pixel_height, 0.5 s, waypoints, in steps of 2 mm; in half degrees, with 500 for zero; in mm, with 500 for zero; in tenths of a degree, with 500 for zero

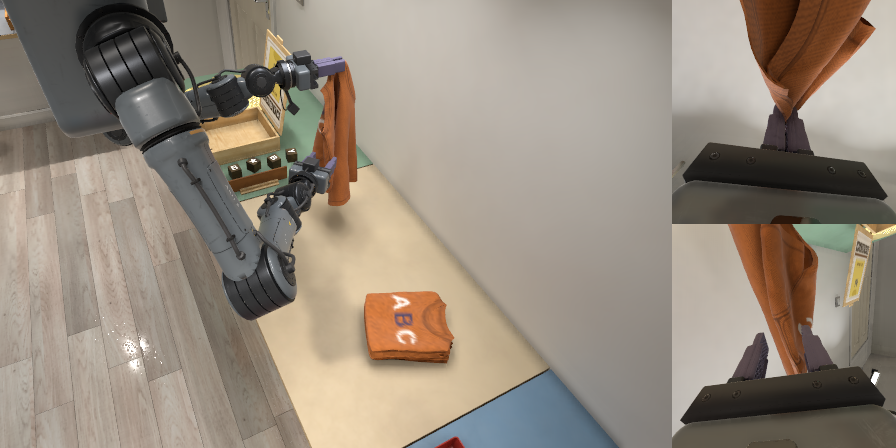R -1 737 959, 32 18 93, -95 0 32, 47. L 31 526 1076, 92 -4 40, -40 0 92, 7. Base. Camera 1861, 3 71 70, 100 -5 0

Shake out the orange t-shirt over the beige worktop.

R328153558 L338063668500500500499 B500500500
